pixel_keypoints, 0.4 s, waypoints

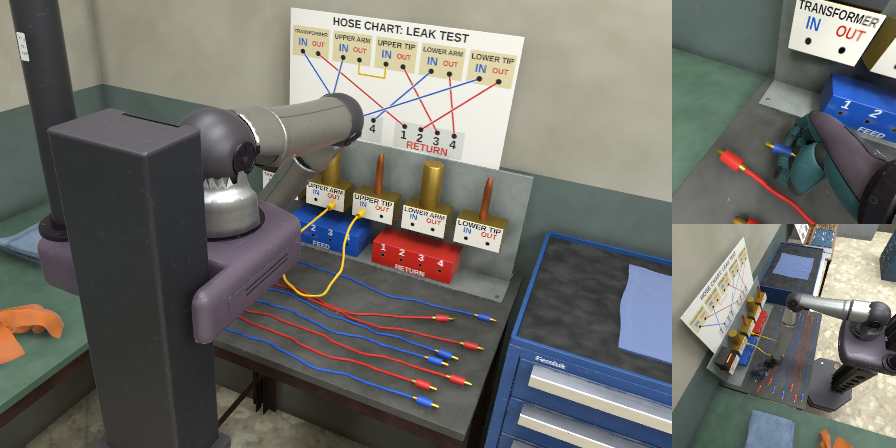R -220 70 1557, -43 68 59, 46 -40 79, 2, tips 18 34 106, 18 58 107, 7 44 67, -10 40 60, -21 40 54. Base. Camera 802, 5 -88 -47

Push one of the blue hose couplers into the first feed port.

R433466475417513484421511479t502517490i504483490m500500497r500501497l500500499 B500500500
